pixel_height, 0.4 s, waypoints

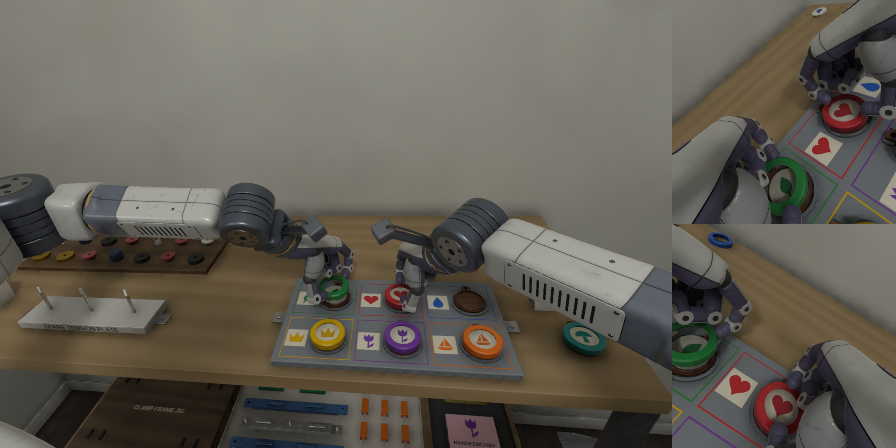R 82 430 479, -26 97 1, 0 -1 100, 22, tips 16 21 106, 17 72 107, 6 44 73, -10 40 65, -21 39 58. L -29 424 491, 20 97 -14, -58 0 -82, 32, tips 15 -15 108, 16 -79 109, 6 -44 66, -10 -41 59, -22 -41 54. Base. Camera 458, -4 51 86, 100 7 0

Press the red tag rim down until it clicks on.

R399304003500500500501t500500500i500501501m500500501r500500500l500500501 L336291031501500501485t500497500i501503499m500500500r500500500l501501501
